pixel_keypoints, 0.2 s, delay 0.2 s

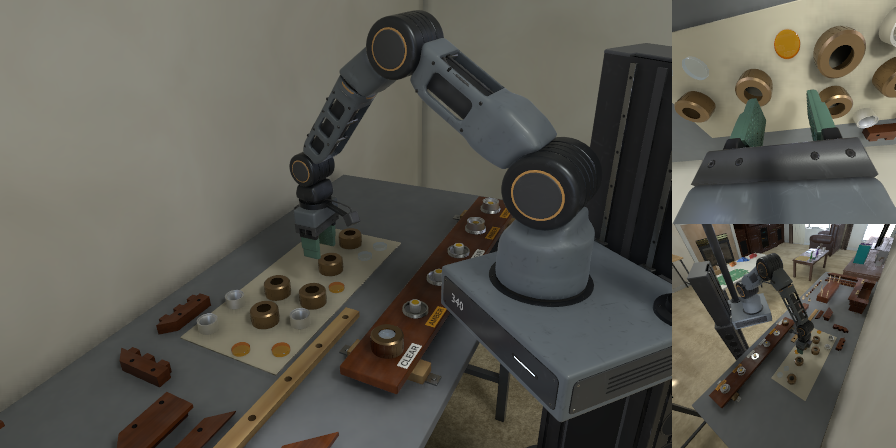R -36 48 1196, 7 89 45, -50 42 -75, 53. Base. Camera 1474, -6 -89 -45

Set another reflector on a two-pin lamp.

R423474471440538472420562471 B500500500
